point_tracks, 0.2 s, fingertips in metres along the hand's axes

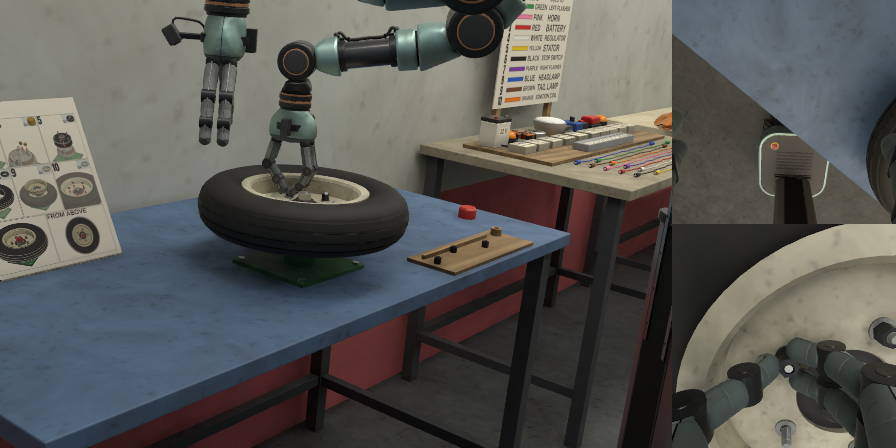R -89 -70 1670, -9 96 27, 94 17 -29, 4, tips 0 -11 145, 12 10 145, -12 11 146. L -158 -136 1221, -9 96 27, -1 -27 96, 126, tips 0 75 145, 12 -74 147, -12 -74 147. Base. Camera 528, 9 -96 -27
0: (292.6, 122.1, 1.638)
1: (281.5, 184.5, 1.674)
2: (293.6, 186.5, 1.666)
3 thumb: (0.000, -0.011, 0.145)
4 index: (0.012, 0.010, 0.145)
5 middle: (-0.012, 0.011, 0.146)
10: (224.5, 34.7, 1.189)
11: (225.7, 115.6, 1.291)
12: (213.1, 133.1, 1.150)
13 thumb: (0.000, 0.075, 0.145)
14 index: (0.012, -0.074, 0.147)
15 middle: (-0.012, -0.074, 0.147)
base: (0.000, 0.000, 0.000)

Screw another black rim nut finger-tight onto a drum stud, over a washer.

0: (293.2, 122.1, 1.639)
1: (284.8, 184.3, 1.678)
2: (291.6, 186.7, 1.664)
3 thumb: (0.000, -0.004, 0.142)
4 index: (0.012, 0.006, 0.144)
5 middle: (-0.012, 0.005, 0.144)
10: (224.6, 34.7, 1.188)
11: (225.8, 115.6, 1.291)
12: (213.2, 133.1, 1.150)
